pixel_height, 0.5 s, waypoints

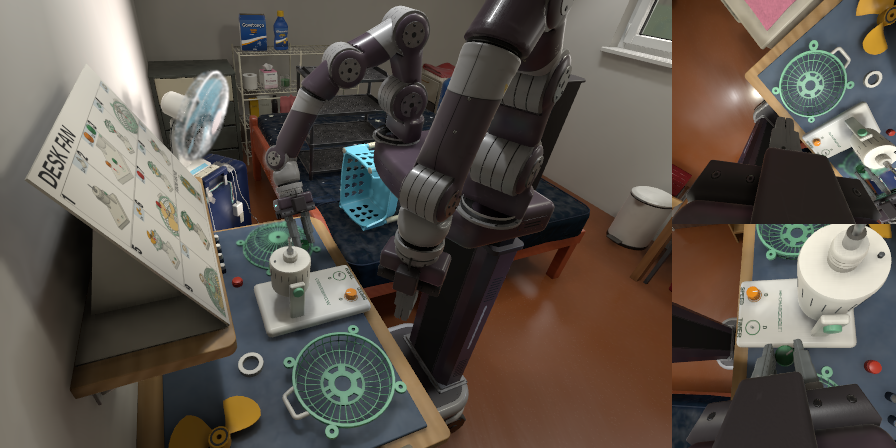R -49 618 777, 30 81 -50, -86 0 -52, 28. L 140 470 422, 1 100 0, -89 1 45, 0. Base. Camera 754, 3 58 81, 100 -6 0

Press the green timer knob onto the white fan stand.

R339260092500463499490 L403308283500500500505 B500500500
